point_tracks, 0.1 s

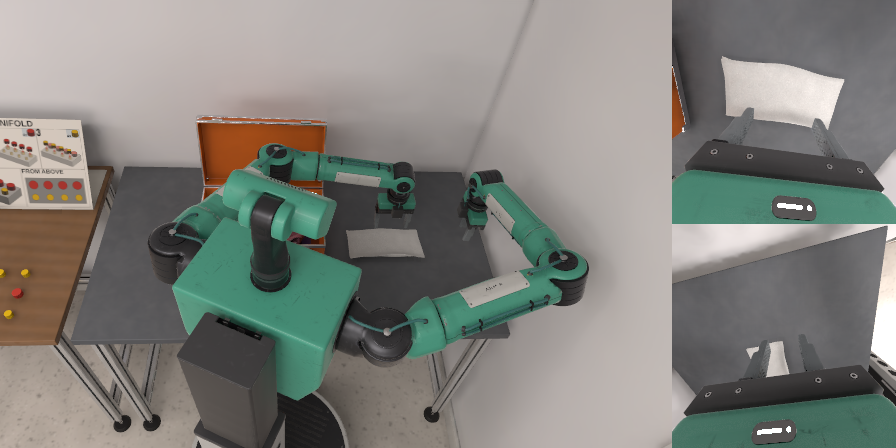R 394 20 1511, -7 63 77, 1 78 -63, 42. L 177 -1 1604, -8 64 76, 99 0 10, 87. Base. Camera 1329, 8 -64 -77
0: (475.9, 203.7, 1.418)
1: (462.5, 221.8, 1.530)
2: (466.1, 237.7, 1.491)
10: (396.1, 197.2, 1.513)
11: (406.0, 222.6, 1.610)
12: (373.6, 222.6, 1.599)
base: (0.000, 0.000, 0.000)

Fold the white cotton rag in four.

0: (475.9, 203.8, 1.418)
1: (462.5, 221.9, 1.530)
2: (466.2, 237.8, 1.491)
10: (396.0, 197.8, 1.514)
11: (405.9, 223.1, 1.611)
12: (373.5, 223.1, 1.600)
